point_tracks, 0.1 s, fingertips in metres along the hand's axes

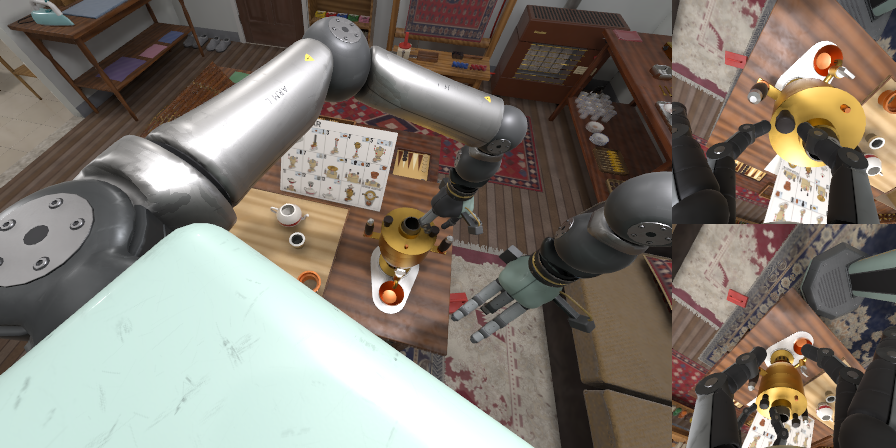R 325 148 534, 0 53 85, -82 48 -30, 40, tips 0 -30 145, 23 103 129, 0 28 147, -23 102 129. L 265 7 698, 0 53 85, -97 21 -13, 30, tips 0 25 145, 23 -102 129, 0 -23 147, -23 -101 131. Base. Head 35 58. Camera 874, 0 -53 -85
0: (535.5, 274.9, 0.433)
1: (506.6, 288.6, 0.544)
2: (487.5, 305.4, 0.525)
3 thumb: (0.000, -0.030, 0.145)
4 index: (0.023, 0.103, 0.129)
5 middle: (0.000, 0.028, 0.147)
6 ring: (-0.023, 0.102, 0.129)
10: (453.5, 197.5, 0.597)
11: (427.5, 227.7, 0.695)
12: (445.0, 223.6, 0.702)
13 thumb: (0.000, 0.025, 0.145)
14 index: (0.023, -0.102, 0.129)
15 middle: (0.000, -0.023, 0.147)
16 ring: (-0.023, -0.101, 0.131)
base: (0.000, 0.000, 0.000)
head: (0.610, 1.013)

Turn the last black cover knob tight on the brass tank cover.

0: (535.6, 274.8, 0.433)
1: (506.8, 288.4, 0.544)
2: (487.3, 305.5, 0.525)
4 index: (0.023, 0.102, 0.129)
5 middle: (0.000, 0.028, 0.146)
10: (453.7, 198.0, 0.598)
11: (430.2, 231.1, 0.691)
12: (442.4, 220.8, 0.708)
14 index: (0.023, -0.103, 0.129)
15 middle: (0.000, -0.022, 0.146)
16 ring: (-0.023, -0.103, 0.129)
